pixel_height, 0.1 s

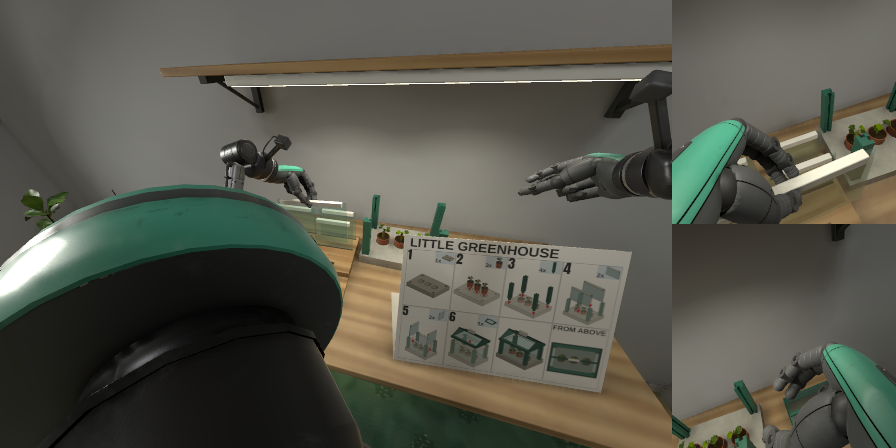R 375 217 395, -47 67 57, 77 1 63, 35, tips 15 22 124, 24 72 125, 6 72 125, -10 40 66, -21 39 59. L -87 324 551, 45 88 -13, -28 0 -96, 8, tips 16 -33 124, 24 -57 125, 7 -56 126, -10 -42 57, -22 -41 52. Base. Head 60 35. Camera 586, -2 60 80, 100 4 0

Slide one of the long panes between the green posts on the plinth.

R531185368500500500501t500500500i500500500m500500500r500500500l500500499 L327197278500501499492t500491498i499503499m499505497r500501500l501501501 B500500500 E500500
